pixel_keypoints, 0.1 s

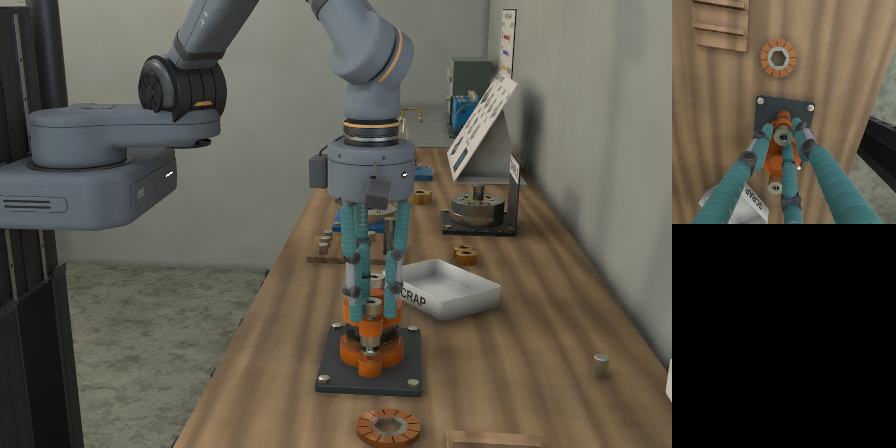R 42 97 900, 1 96 28, -71 20 -68, 35. Base. Camera 1295, 0 -96 -28

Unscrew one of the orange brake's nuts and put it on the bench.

R534476500539614488528621513 B500500500
